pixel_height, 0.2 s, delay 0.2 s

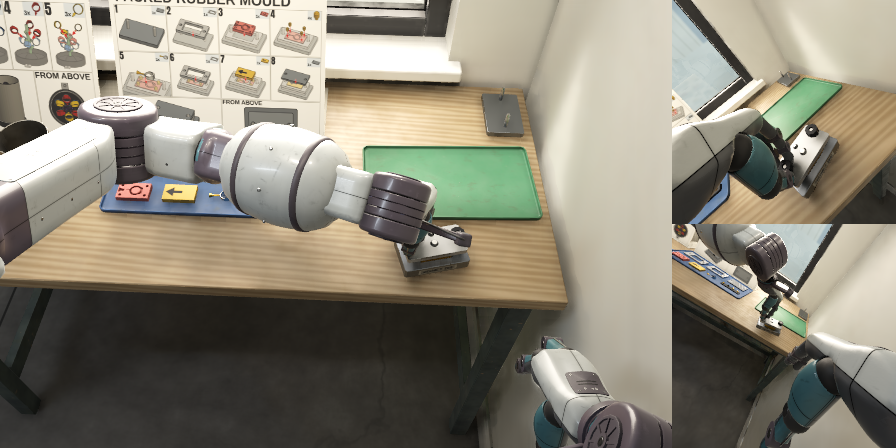R 253 740 264, 0 100 0, 10 0 100, 119, tips 21 -14 152, 30 130 154, 6 130 155. L 137 851 618, 1 100 1, -27 1 -96, 11, tips 23 -41 153, 35 -74 155, 8 -71 153. Base. Camera 916, 1 79 61, 100 -1 0

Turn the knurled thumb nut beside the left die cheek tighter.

R535418176t500500500i500500500m500500500 L410237064499571501489t501474491i496515495m500509496 B500500500
